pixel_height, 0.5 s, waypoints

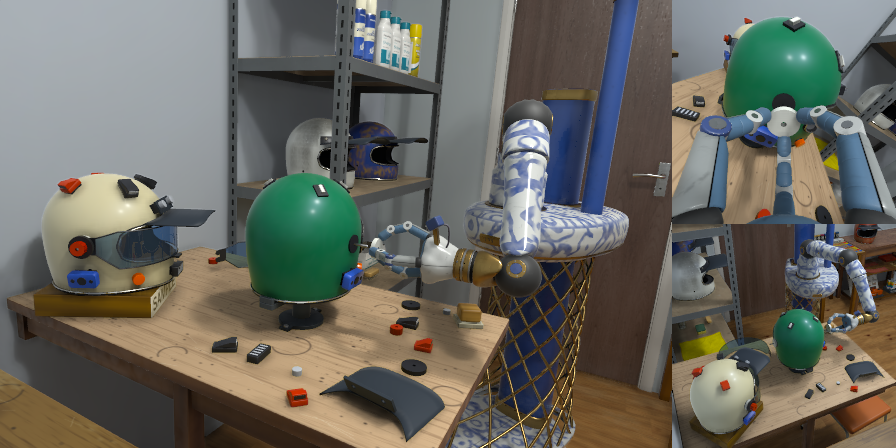R 101 234 878, -86 0 50, 50 -1 86, 34, tips 0 -25 146, 21 12 146, -22 13 146. Base. Camera 429, 1 21 98, 100 -5 0

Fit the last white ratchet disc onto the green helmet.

R374247194500500500485t500504499i495497498m505497498 B500500500
